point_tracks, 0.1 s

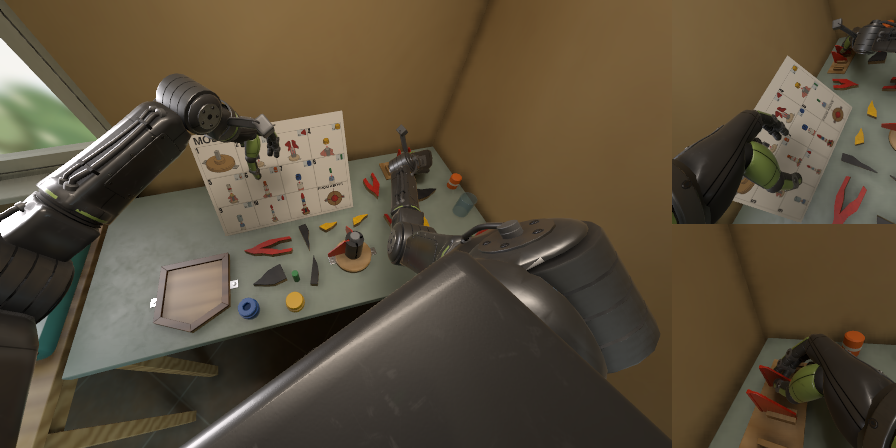R 278 -241 911, -8 -20 98, 98 -19 4, 2, tips 15 36 124, 24 54 125, 7 53 126, -10 40 66, -21 39 59. L -164 -143 575, 0 56 83, -30 79 -53, 62, tips 15 -8 125, 24 -85 126, 7 -85 126, -10 -40 66, -22 -39 60. Base. Camera 674, 0 -55 -83
0: (424.9, 155.4, 0.794)
1: (407.8, 158.0, 0.911)
2: (413.6, 157.0, 0.911)
3: (0.015, 0.036, 0.124)
4: (0.024, 0.054, 0.125)
5: (0.007, 0.053, 0.126)
6: (-0.010, 0.040, 0.066)
7: (-0.021, 0.039, 0.059)
10: (249.3, 113.7, 0.475)
11: (256.0, 173.6, 0.553)
12: (272.0, 150.2, 0.596)
13: (0.015, -0.008, 0.125)
14: (0.024, -0.085, 0.126)
15: (0.007, -0.085, 0.126)
16: (-0.010, -0.040, 0.066)
17: (-0.022, -0.039, 0.060)
base: (0.000, 0.000, 0.000)

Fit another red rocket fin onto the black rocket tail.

0: (424.8, 155.4, 0.794)
1: (408.0, 158.0, 0.911)
2: (413.3, 157.0, 0.911)
3: (0.016, 0.041, 0.123)
4: (0.024, 0.051, 0.125)
5: (0.006, 0.050, 0.124)
10: (249.2, 113.7, 0.475)
11: (255.9, 173.7, 0.553)
12: (272.0, 150.2, 0.596)
15: (0.007, -0.086, 0.126)
17: (-0.021, -0.039, 0.059)
